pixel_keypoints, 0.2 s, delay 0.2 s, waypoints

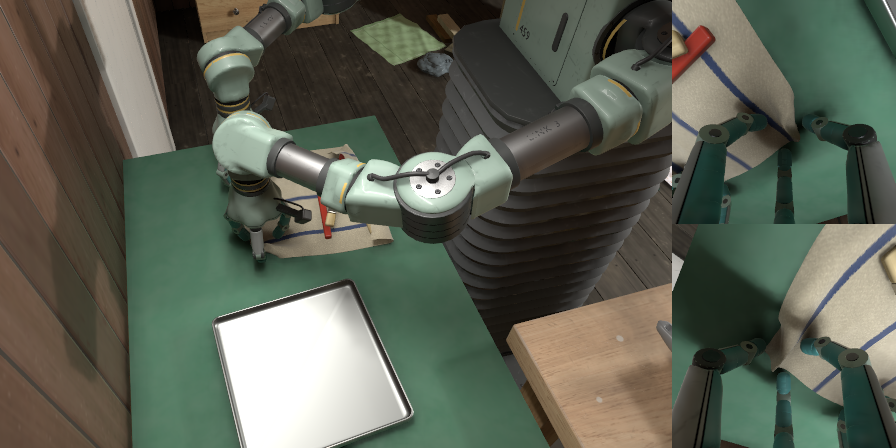R -178 -100 1052, 2 68 73, 42 65 -63, 46, tips 0 -32 147, 27 14 147, -27 15 147. L -132 28 941, -1 61 79, 9 79 -61, 47, tips 0 32 147, 27 -15 147, -27 -15 147. Base. Camera 753, 0 -65 -76

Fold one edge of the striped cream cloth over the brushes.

R400323483404386486415417482t500500500i501502500m499501500 L418441466426537467426487472t500500500i501498500m499499500 B500500500
